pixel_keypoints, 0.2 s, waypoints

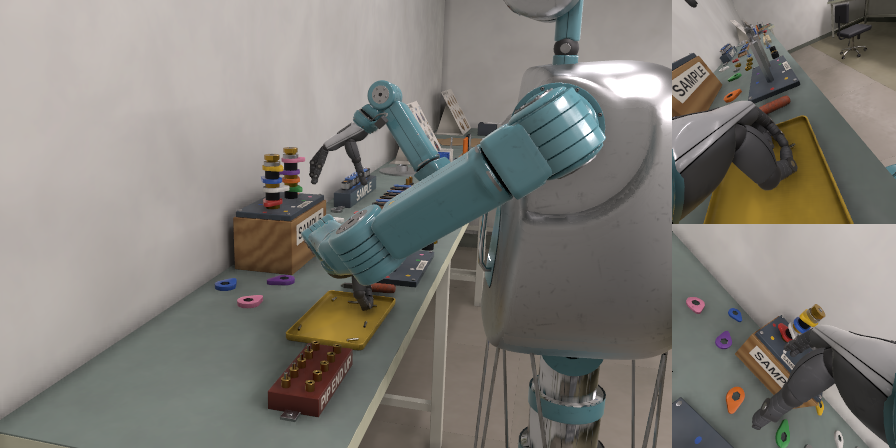R 7 -105 1611, 0 97 25, -99 -4 15, 96, tips 15 -12 123, 21 106 124, 4 106 125. L 70 175 1404, 33 92 19, -12 24 -96, 0, tips 18 -37 106, 19 -52 108, 7 -44 67. Base. Camera 517, 0 -97 -25

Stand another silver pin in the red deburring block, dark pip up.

R502357500 L514538498t500499500i501502498m500500499 B499500500
